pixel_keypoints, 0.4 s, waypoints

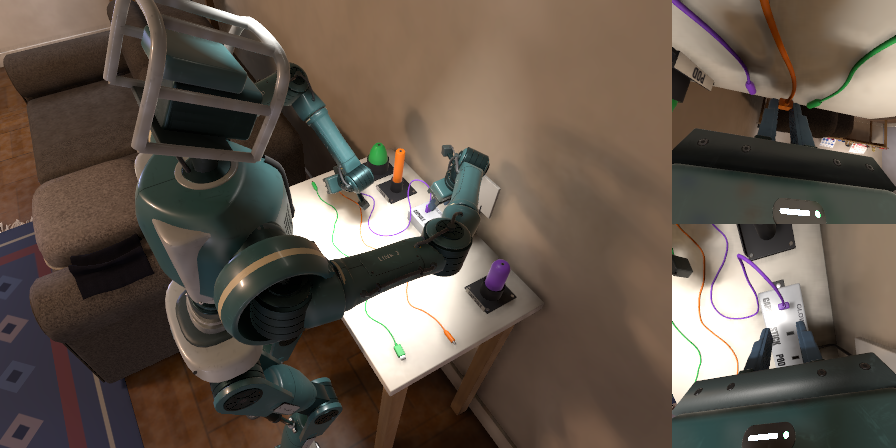R 276 -56 1211, -15 38 91, 88 -37 30, 34. L -7 -133 1389, -33 -7 94, -89 36 -29, 17. Base. Camera 995, -2 -66 -75

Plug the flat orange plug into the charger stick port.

R603452428586512413604502414 L526397429513426437519422434 B500500500
